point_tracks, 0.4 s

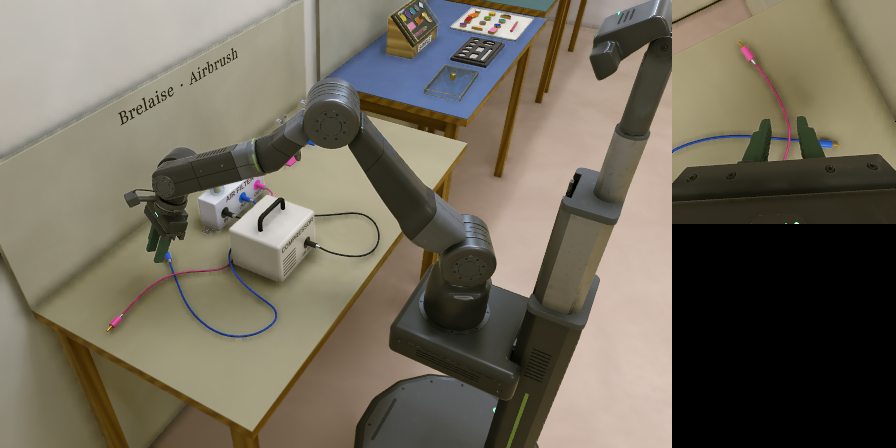R -411 64 1328, -37 81 45, -59 -58 56, 31. Base. Camera 998, 1 -78 -63
0: (167.4, 207.7, 1.274)
1: (159.3, 257.9, 1.314)
2: (150.1, 244.2, 1.342)
base: (0.000, 0.000, 0.000)

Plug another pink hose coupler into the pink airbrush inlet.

0: (133.8, 230.1, 1.239)
1: (132.5, 284.3, 1.268)
2: (117.4, 274.0, 1.290)
